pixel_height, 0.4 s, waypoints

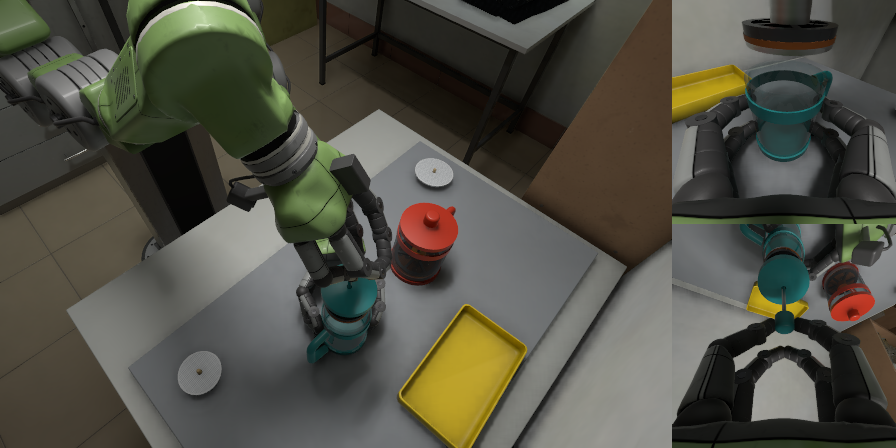R 46 356 212, 51 85 -11, 22 0 98, 15, tips 18 -14 145, 18 16 146, -18 4 145, -18 -4 145. L 33 547 218, 14 24 -96, -99 0 -14, 62, tips 18 39 146, 18 -38 146, -18 -39 146, -18 40 146. Base. Camera 600, 3 81 59, 100 -4 0

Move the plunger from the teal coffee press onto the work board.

R367258245501500499485t500532481i500454468m500459466r500541466 L344321053500500500504t500502500i500498500m500498500r500501500 B500500500
